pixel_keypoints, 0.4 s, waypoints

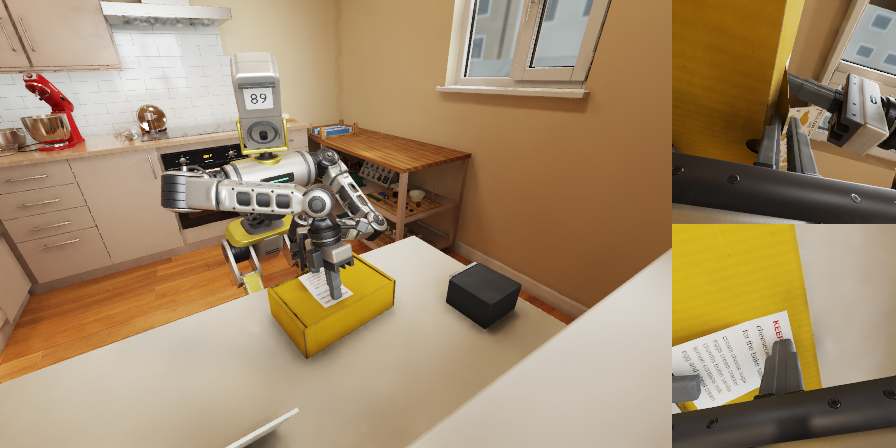R 0 150 662, 16 94 29, 57 15 -81, 0. L -51 115 729, 27 50 -82, 2 -86 -52, 8. Base. Camera 1309, -3 -89 -45

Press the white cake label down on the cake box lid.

R490526502495599506502605498 L468516529476543525476565536 B500500500
